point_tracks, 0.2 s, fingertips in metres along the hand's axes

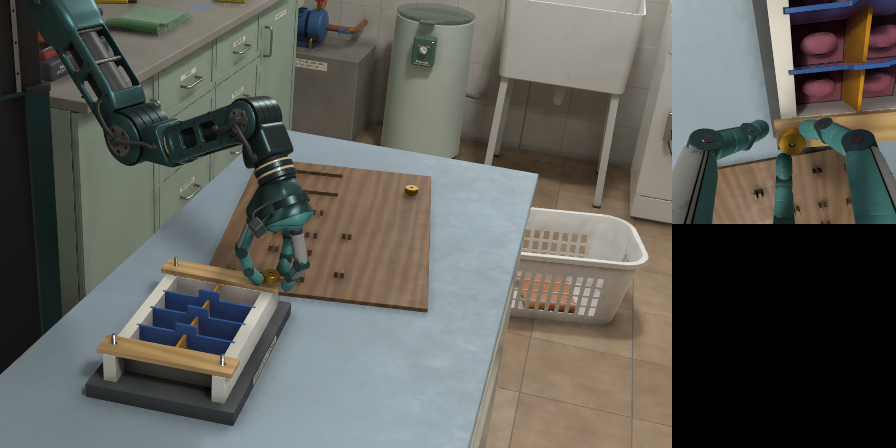R -93 78 1460, -8 90 43, -67 -37 65, 36, tips 0 -27 153, 23 13 153, -23 13 152. Base. Camera 800, 8 -90 -44
0: (279.2, 203.0, 1.409)
1: (286.4, 281.2, 1.442)
2: (263.5, 266.4, 1.478)
3 thumb: (0.000, -0.027, 0.153)
4 index: (0.023, 0.013, 0.153)
5 middle: (-0.023, 0.013, 0.152)
base: (0.000, 0.000, 0.000)

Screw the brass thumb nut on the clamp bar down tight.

0: (279.6, 203.4, 1.409)
1: (285.5, 280.7, 1.445)
2: (265.4, 267.6, 1.477)
3 thumb: (0.000, -0.021, 0.153)
4 index: (0.022, 0.013, 0.153)
5 middle: (-0.019, 0.011, 0.152)
base: (0.000, 0.000, 0.001)
